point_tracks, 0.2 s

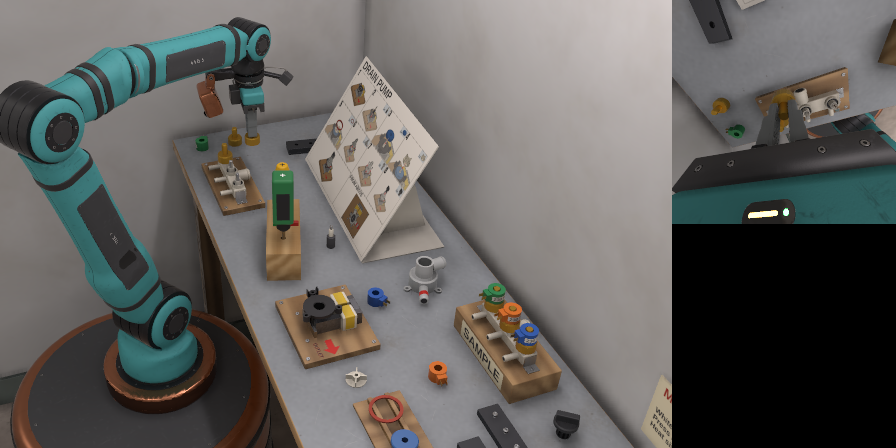R -197 -221 1913, -2 79 61, 26 59 -77, 13. Camera 1112, 2 -80 -60
0: (248.2, 81.8, 1.840)
1: (249.4, 124.6, 1.925)
2: (251.9, 131.7, 1.900)

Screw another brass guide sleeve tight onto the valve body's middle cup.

0: (232.0, 92.1, 1.818)
1: (232.8, 136.8, 1.897)
2: (236.9, 140.7, 1.884)
